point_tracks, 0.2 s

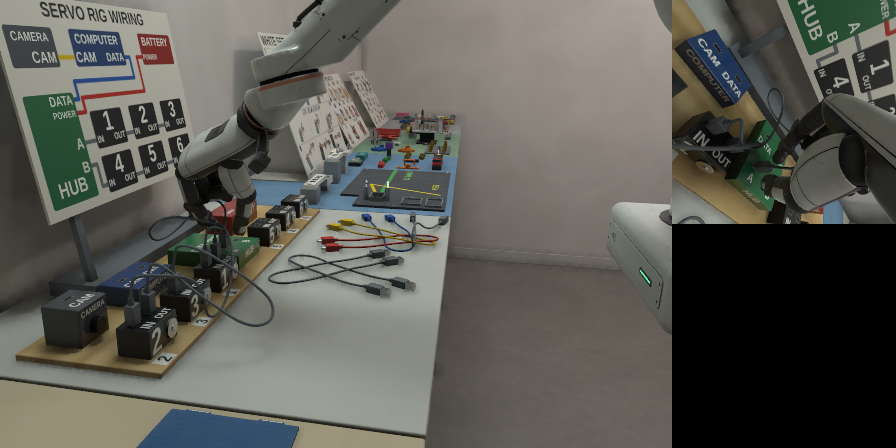R -177 -6 951, 7 71 70, -98 -10 20, 2, tips 30 46 177, 29 86 178, 8 53 98, -14 52 85, -30 52 79. Base. Camera 344, 1 -96 -28
0: (209.6, 161.1, 0.867)
1: (232.3, 219.7, 0.949)
2: (219.3, 218.4, 0.954)
3: (0.030, 0.046, 0.177)
4: (0.029, 0.086, 0.178)
5: (0.008, 0.053, 0.098)
6: (-0.014, 0.052, 0.085)
7: (-0.030, 0.052, 0.079)
base: (0.000, 0.000, 0.000)

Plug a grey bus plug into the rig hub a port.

0: (209.3, 161.2, 0.867)
1: (231.4, 219.7, 0.949)
2: (219.9, 218.5, 0.953)
3: (0.030, 0.052, 0.177)
4: (0.030, 0.084, 0.178)
6: (-0.014, 0.051, 0.086)
7: (-0.029, 0.052, 0.079)
